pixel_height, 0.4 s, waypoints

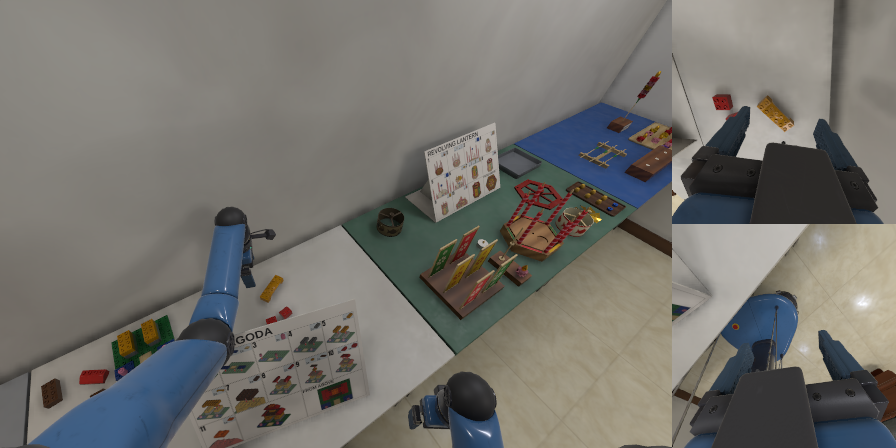R 223 773 122, 0 100 0, 100 0 -3, 94. L -268 770 520, 0 100 0, -22 0 97, 92. Base. Camera 894, 0 73 68, 100 0 0

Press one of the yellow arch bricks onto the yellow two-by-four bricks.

R435421120500500500500 L255272107500521500500 B500500500
